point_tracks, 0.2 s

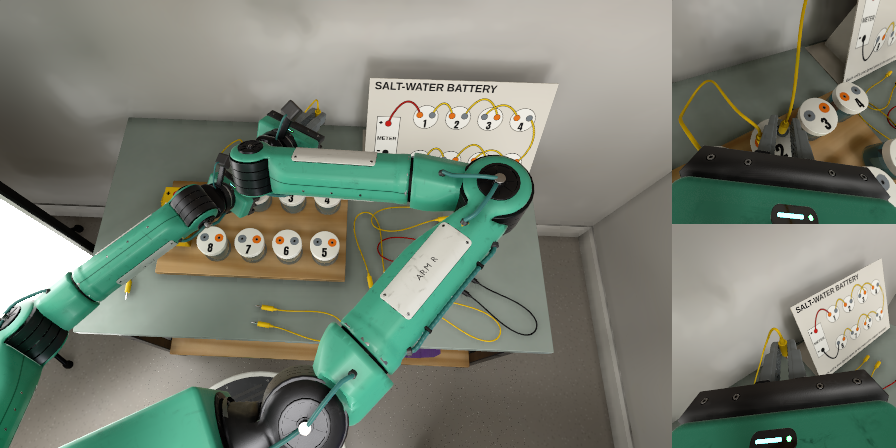R -39 -208 866, 45 -57 69, 86 47 -18, 11. L -181 -97 1065, 49 -30 81, 76 60 -24, 18. Base. Camera 1062, 1 -38 -93
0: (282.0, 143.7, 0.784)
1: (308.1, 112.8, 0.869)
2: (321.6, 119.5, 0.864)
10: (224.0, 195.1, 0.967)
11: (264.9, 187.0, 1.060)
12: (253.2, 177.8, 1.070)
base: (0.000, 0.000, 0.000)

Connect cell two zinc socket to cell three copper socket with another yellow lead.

0: (282.0, 143.7, 0.784)
1: (310.4, 113.9, 0.868)
2: (319.2, 118.3, 0.865)
10: (221.8, 195.8, 0.963)
11: (263.5, 188.0, 1.055)
12: (251.0, 178.0, 1.065)
